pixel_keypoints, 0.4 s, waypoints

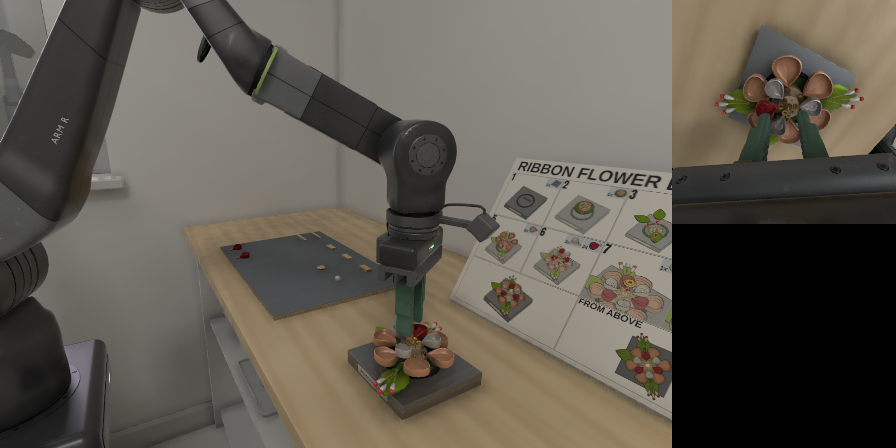R 100 128 529, 2 96 27, -52 24 -82, 29. Base. Camera 346, -1 -96 -27

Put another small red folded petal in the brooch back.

R505475717509571703500589705 B500500500
